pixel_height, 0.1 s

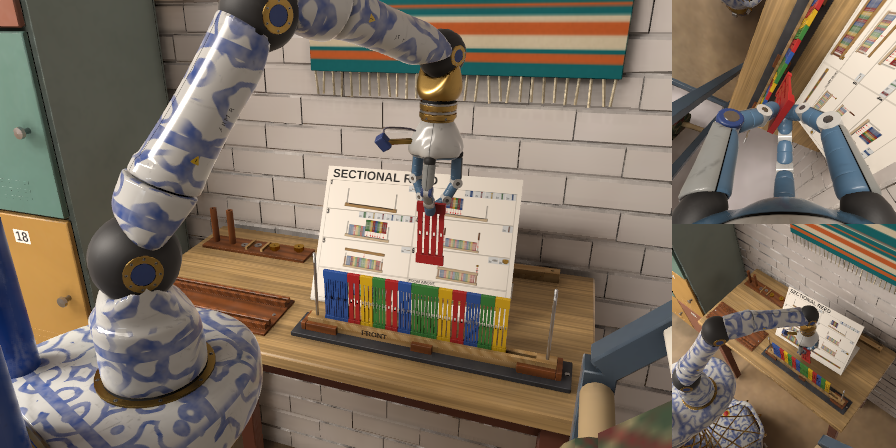R 153 371 934, -3 100 -1, 37 1 93, 2, tips 0 -14 146, 6 4 145, -4 4 145. Base. Camera 664, -1 39 92, 100 3 0

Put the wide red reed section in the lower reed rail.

R462206296499500500508t500520489i480488485m521486483
